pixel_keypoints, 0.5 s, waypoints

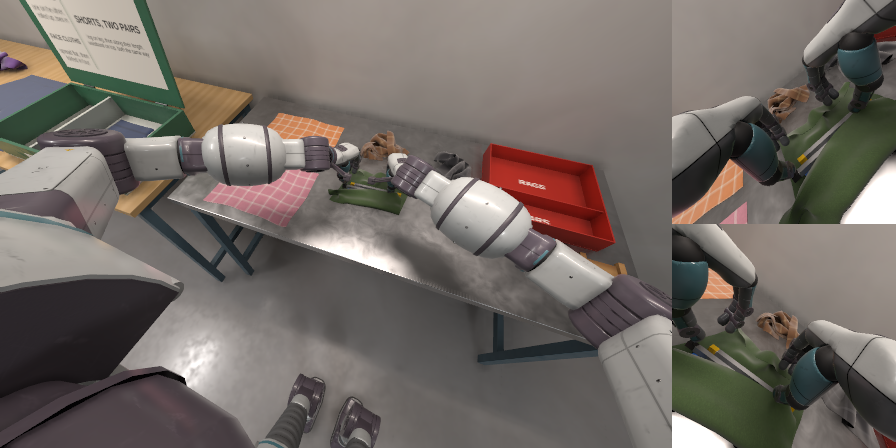R 191 -145 837, 2 36 93, 14 -93 35, 30, tips 21 33 153, 29 83 154, 6 83 154. L 46 -178 854, 11 39 91, -52 81 -28, 30, tips 21 -33 153, 30 -83 154, 6 -83 154. Base. Head 24 57. Camera 670, 0 -54 -84

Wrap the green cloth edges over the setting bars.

R561405506553447503554425507t500500500m500500500 L509391506507433504516415507t500500500i501500500m500501500 E500500
